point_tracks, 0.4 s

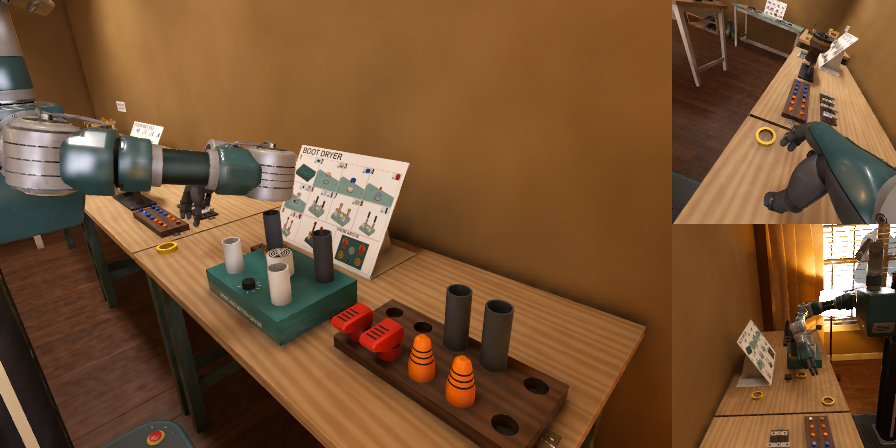R -405 -16 1109, -21 96 17, -61 -27 75, 70, tips 15 4 125, 24 89 126, 6 89 125, -10 40 66, -22 39 60. Base. Camera 498, -5 -93 -37
0: (196.4, 175.1, 1.088)
1: (195.7, 221.5, 1.076)
2: (185.0, 213.3, 1.143)
3: (0.015, 0.004, 0.125)
4: (0.024, 0.089, 0.126)
5: (0.006, 0.089, 0.125)
6: (-0.010, 0.040, 0.066)
7: (-0.022, 0.039, 0.060)
base: (0.000, 0.000, 0.000)

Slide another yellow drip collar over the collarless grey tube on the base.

0: (174.4, 185.7, 1.141)
1: (175.6, 230.0, 1.130)
2: (164.7, 222.1, 1.194)
3: (0.015, 0.005, 0.125)
4: (0.024, 0.090, 0.126)
7: (-0.021, 0.039, 0.060)
